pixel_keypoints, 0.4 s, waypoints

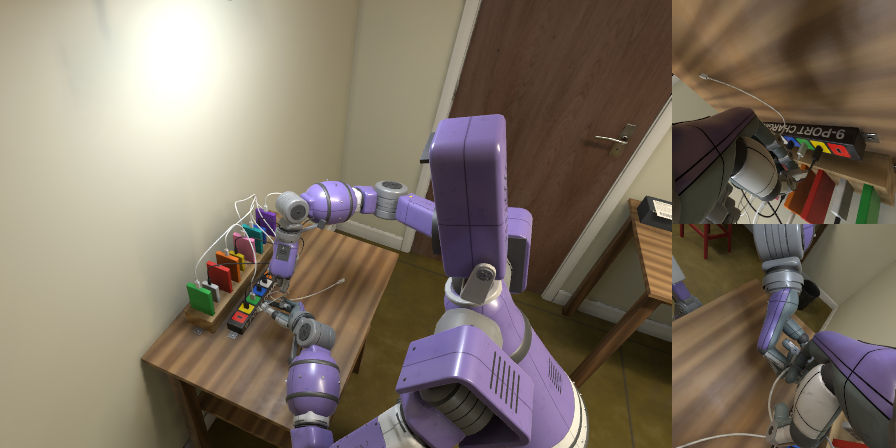R -130 154 1154, -4 56 83, -25 79 -55, 16, tips 17 25 107, 17 69 108, 7 44 74, -10 40 66. L -188 224 1130, -89 -30 35, -34 -8 -94, 3, tips 14 -36 125, 25 -53 126, 6 -54 126, -10 -43 56. Base. Camera 1049, 8 -74 -66

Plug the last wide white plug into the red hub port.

R434568455439585463436604464t500500500i500500500m499500500r500501499 L472662499438621501439622494t502483494i498508497m500508496r500501500
